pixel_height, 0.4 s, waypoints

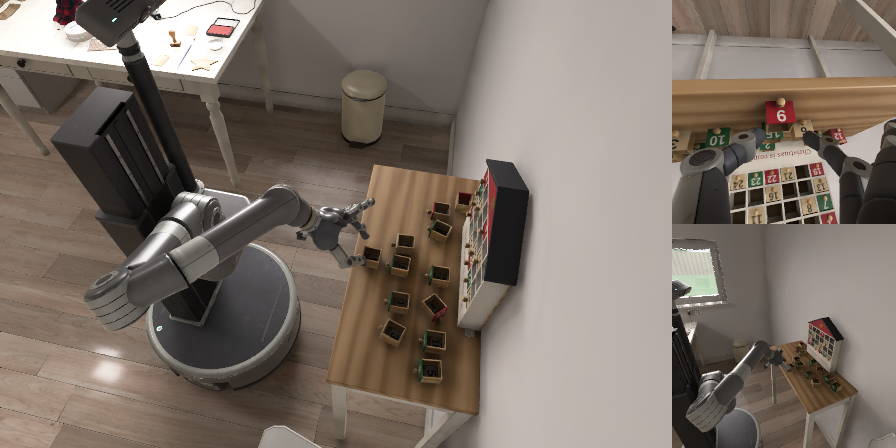R 63 983 628, 70 71 3, 13 -17 98, 51, tips 0 -38 176, 30 125 157, 0 36 179, -30 125 157. Base. Camera 1050, 0 81 58, 100 1 0

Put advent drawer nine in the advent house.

R361250048500500500501t500499500i500500500m500499500r500500500 B500500500
